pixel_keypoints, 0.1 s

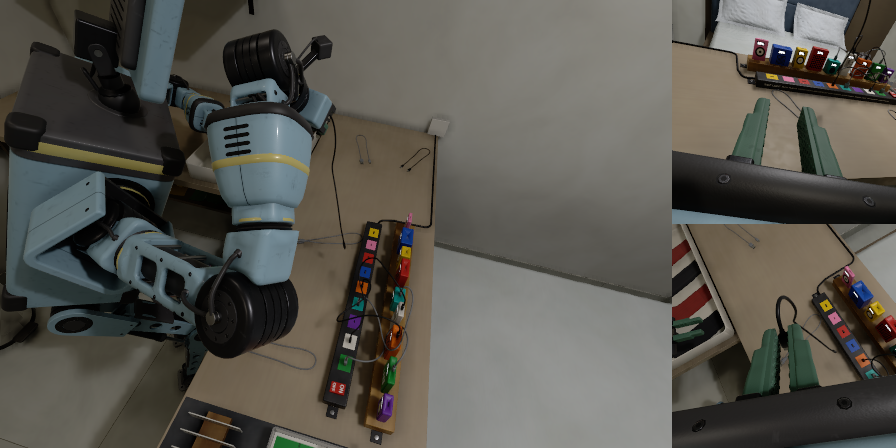R -34 -187 597, 30 7 95, 84 45 -30, 9. L -197 -210 978, 86 49 -15, -45 60 -66, 26. Base. Camera 767, 9 -67 -73

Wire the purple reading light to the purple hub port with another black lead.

R454292472478336475487342479 L407378504432407494442397492 B500500500
